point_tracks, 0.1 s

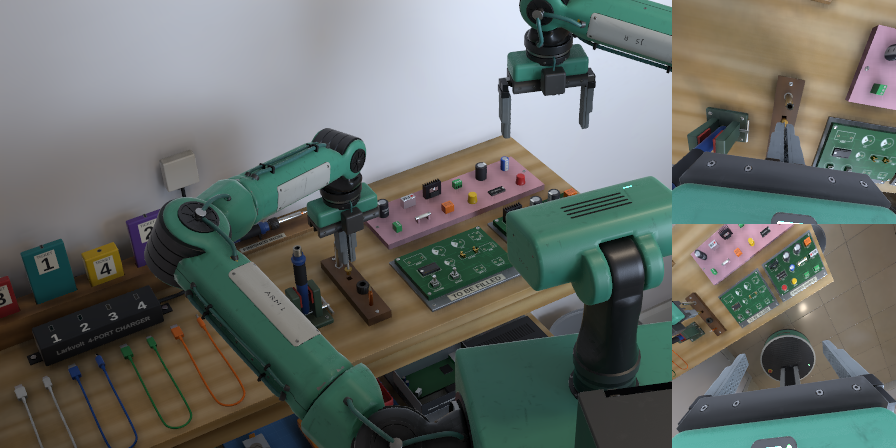R 319 -153 1712, 8 79 61, 99 -13 4, 110. L 19 52 1919, 8 79 61, 89 -33 32, 3. Base. Camera 1283, -8 -79 -61
0: (546.9, 53.7, 1.639)
1: (502.0, 128.1, 1.709)
2: (585.7, 117.7, 1.714)
10: (340.6, 197.2, 1.846)
11: (351.8, 251.3, 1.922)
12: (340.0, 255.8, 1.915)
base: (0.000, 0.000, 0.000)

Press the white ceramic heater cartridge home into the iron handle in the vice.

0: (547.0, 53.7, 1.639)
1: (502.0, 128.1, 1.709)
2: (585.7, 117.7, 1.714)
10: (338.8, 175.8, 1.818)
11: (349.4, 231.8, 1.895)
12: (338.7, 235.8, 1.888)
